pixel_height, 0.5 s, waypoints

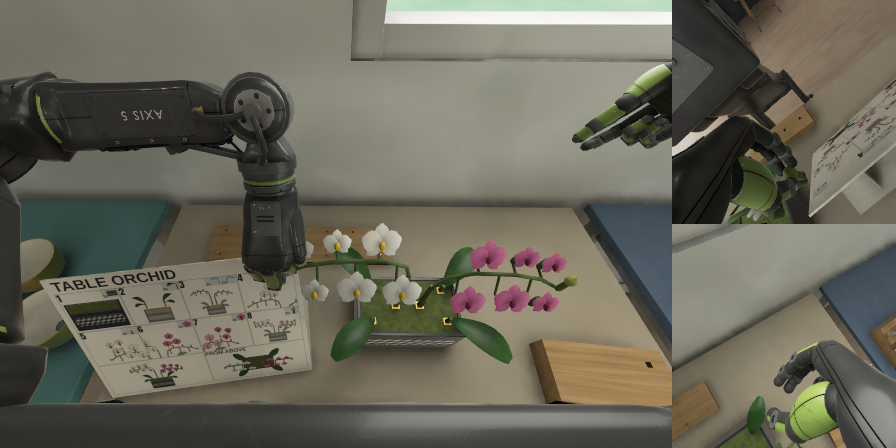R 365 249 335, -55 83 -1, 74 50 44, 25, tips 15 27 124, 23 67 125, 6 67 125, -10 40 66, -21 39 60. L -90 371 192, 3 99 15, 2 -15 99, 8, tips 15 -35 124, 24 -59 126, 6 -57 125, -10 -42 58, -22 -41 52. Base. Head 0 54. Camera 683, 0 81 58, 100 0 0

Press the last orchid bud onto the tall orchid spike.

R586135435500500500501t500500499i500500500m500499500r500500500l500500499 L276266300500500500492t502481493i498512496m500507497r500499499l500500500 B500500500
